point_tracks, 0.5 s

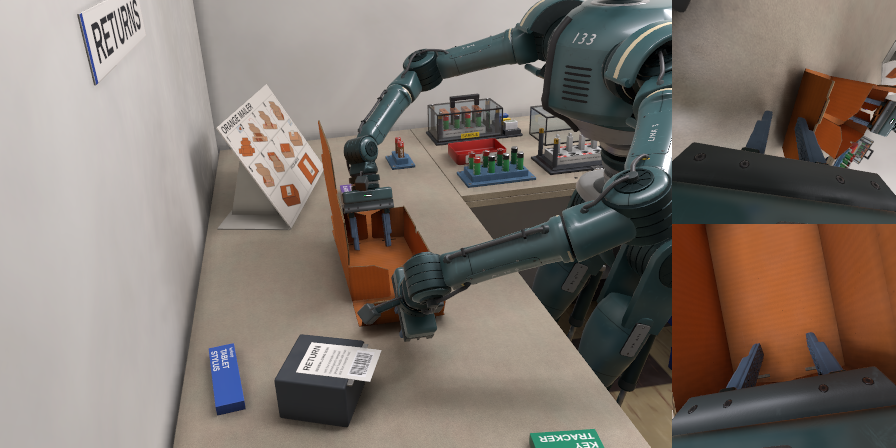R 81 43 1454, 12 99 1, -99 12 -10, 61. L 118 168 1128, -7 43 90, -15 -90 42, 33. Base. Camera 681, -8 -90 -43
0: (364.7, 189.0, 1.452)
1: (388.7, 239.8, 1.458)
2: (353.5, 244.3, 1.450)
10: (415.2, 297.2, 1.020)
11: (399.9, 305.2, 1.139)
12: (405.9, 334.4, 1.117)
base: (0.000, 0.000, 0.000)

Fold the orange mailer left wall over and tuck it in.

0: (365.6, 195.1, 1.457)
1: (389.3, 245.9, 1.461)
2: (354.3, 250.2, 1.453)
10: (413.5, 278.5, 1.045)
11: (393.1, 272.9, 1.170)
12: (401.4, 317.9, 1.144)
base: (0.000, 0.000, -0.001)
